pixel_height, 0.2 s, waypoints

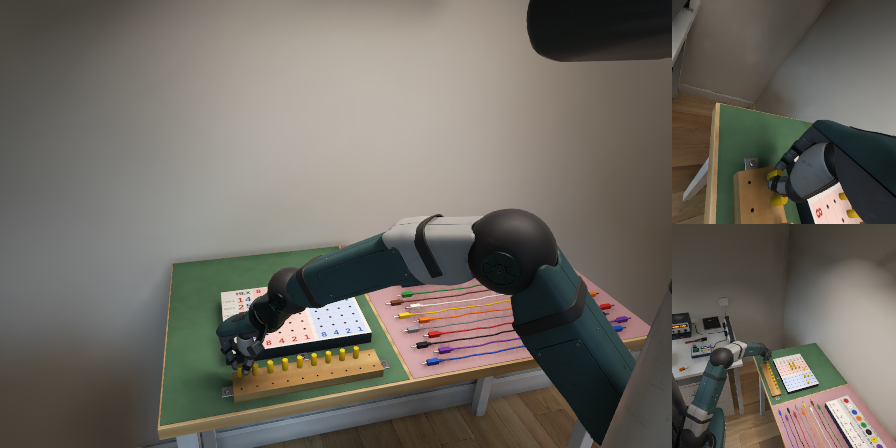R -165 646 668, 0 100 0, -86 0 51, 2, tips 15 34 124, 16 57 125, 6 44 74. Camera 692, 1 45 89, 100 -3 0

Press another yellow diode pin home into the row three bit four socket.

R238359061500500500498t502515495i503488495m500500497
